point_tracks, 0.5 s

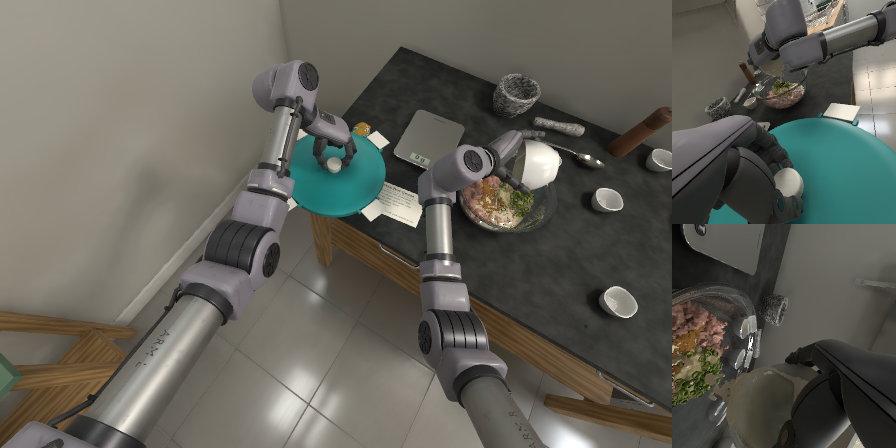R 430 -129 662, 90 34 27, 22 -89 39, 96, tips 16 -12 122, 27 117 119, 5 113 124, -16 105 122, -39 98 105. L -4 -148 709, 2 56 83, -99 13 -6, 29, tips 16 -24 124, 22 -67 125, 5 -68 125, -12 -43 56, -28 -40 50. Base. Head 7 66. Camera 758, 0 -41 -91
0: (482.9, 145.0, 0.630)
1: (524.0, 188.1, 0.639)
2: (522.3, 146.6, 0.685)
3: (0.016, -0.012, 0.122)
4: (0.027, 0.117, 0.119)
5: (0.005, 0.113, 0.124)
6: (-0.016, 0.105, 0.122)
7: (-0.039, 0.098, 0.105)
10: (332.0, 120.9, 0.610)
11: (323.7, 163.7, 0.708)
12: (343.4, 161.4, 0.711)
13: (0.016, -0.024, 0.124)
14: (0.022, -0.067, 0.125)
15: (0.005, -0.068, 0.125)
16: (-0.012, -0.043, 0.056)
17: (-0.028, -0.040, 0.050)
base: (0.000, 0.000, 0.000)
head: (0.121, 1.151)

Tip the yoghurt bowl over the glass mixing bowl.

0: (465.9, 152.0, 0.661)
1: (516.0, 187.2, 0.643)
2: (514.8, 146.1, 0.689)
3: (0.015, 0.020, 0.125)
4: (0.025, 0.091, 0.127)
5: (0.005, 0.093, 0.127)
6: (-0.016, 0.101, 0.123)
10: (332.1, 120.4, 0.609)
11: (326.8, 163.0, 0.708)
12: (340.5, 161.4, 0.710)
13: (0.019, -0.052, 0.115)
14: (0.021, -0.053, 0.121)
15: (0.005, -0.056, 0.120)
17: (-0.027, -0.040, 0.051)
